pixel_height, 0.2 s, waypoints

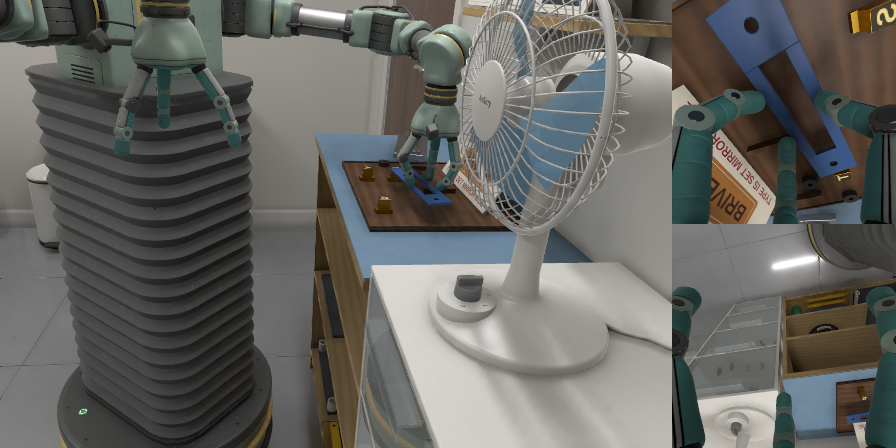R -210 193 704, 0 100 0, 56 0 83, 142, tips 0 -82 147, 71 41 147, -71 41 147. L 201 331 974, 0 100 0, -97 0 -25, 49, tips 0 38 146, 27 -12 146, -28 -12 146. Base. Camera 391, 2 41 91, 100 -5 0

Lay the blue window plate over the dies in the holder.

R174132199500500500500 L428170071500499500486t500486496i496510497m505510497 B500501500
